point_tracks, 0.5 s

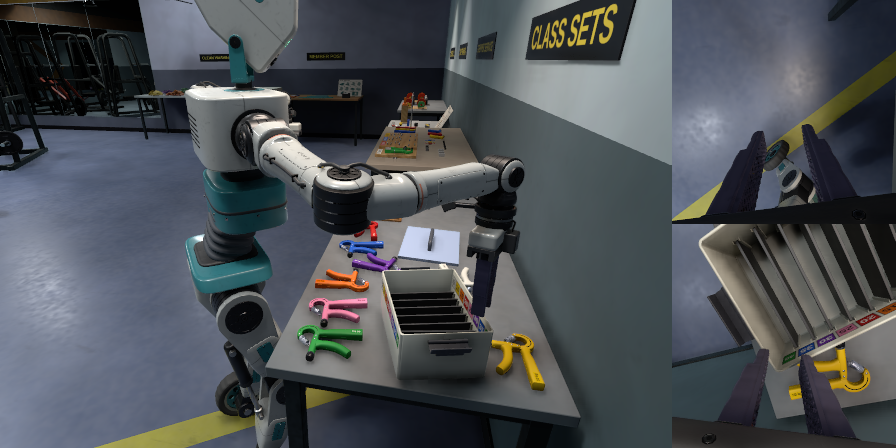R 285 158 732, -1 95 31, 58 -25 77, 34. L -208 -257 1581, 1 92 40, 99 6 -16, 40. Base. Camera 606, -1 -92 -40
0: (488.7, 246.6, 0.694)
1: (476.5, 309.4, 0.711)
2: (484.3, 298.0, 0.752)
10: (284.2, 133.6, 1.533)
11: (292.8, 162.6, 1.576)
12: (279.1, 162.1, 1.586)
base: (0.000, 0.000, 0.000)

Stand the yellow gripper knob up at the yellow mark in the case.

0: (500.2, 250.0, 0.703)
1: (485.2, 311.5, 0.720)
2: (498.0, 302.6, 0.754)
10: (284.1, 133.6, 1.533)
11: (292.7, 162.6, 1.576)
12: (279.0, 162.0, 1.585)
